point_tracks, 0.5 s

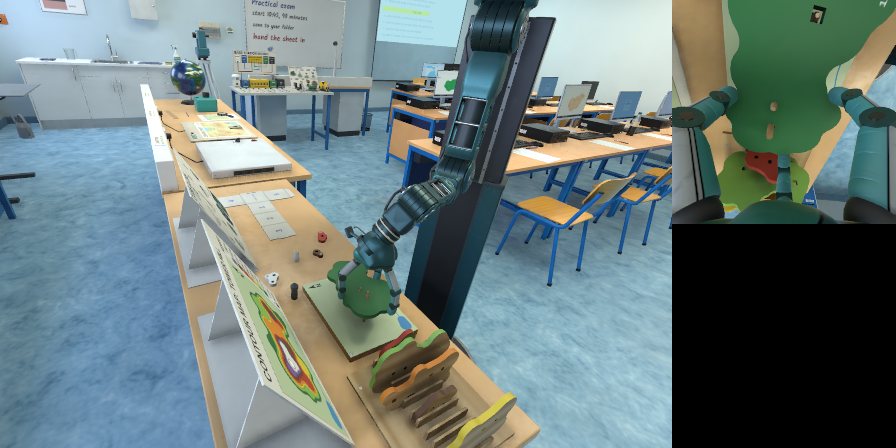R 80 161 776, -7 87 49, 99 -2 17, 117, tips 0 -67 153, 56 33 153, -59 34 153. Base. Camera 1407, 7 -87 -49
0: (375.5, 248.6, 0.718)
1: (340.5, 292.4, 0.764)
2: (396.5, 289.4, 0.788)
3: (0.000, -0.067, 0.153)
4: (0.056, 0.033, 0.153)
5: (-0.059, 0.034, 0.153)
base: (0.000, 0.000, 0.000)

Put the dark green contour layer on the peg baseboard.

0: (372.2, 270.2, 0.747)
1: (341.6, 310.9, 0.794)
2: (389.8, 308.0, 0.815)
3: (0.000, -0.061, 0.154)
4: (0.046, 0.029, 0.154)
5: (-0.047, 0.028, 0.154)
